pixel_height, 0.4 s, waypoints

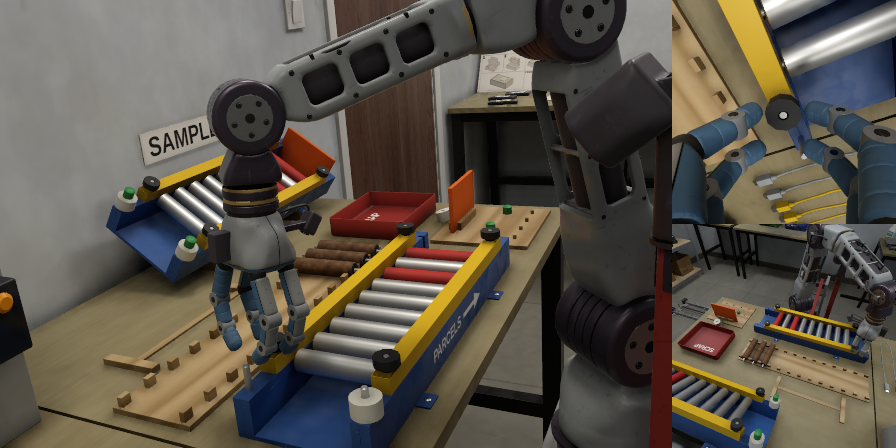R -122 343 684, -7 100 -6, 67 0 -74, 34, tips 19 -25 147, 18 25 147, -18 24 147, -18 -24 147. Camera 434, -3 30 95, 99 10 0

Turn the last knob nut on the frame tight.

R268342089500417500495t500504500i500497500m500497500r500504500
